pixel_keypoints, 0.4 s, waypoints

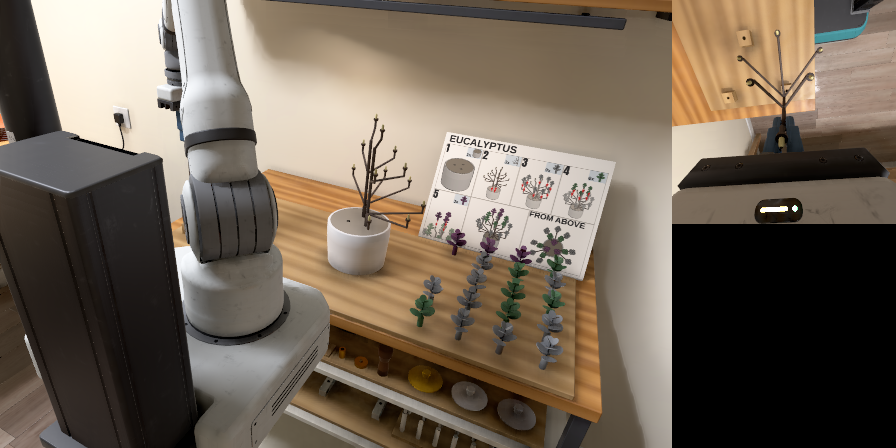R -355 -210 1062, -8 87 49, -47 40 -79, 6. Base. Camera 1466, 5 -88 -48

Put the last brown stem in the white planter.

R393271546399345539392346549 B500500500
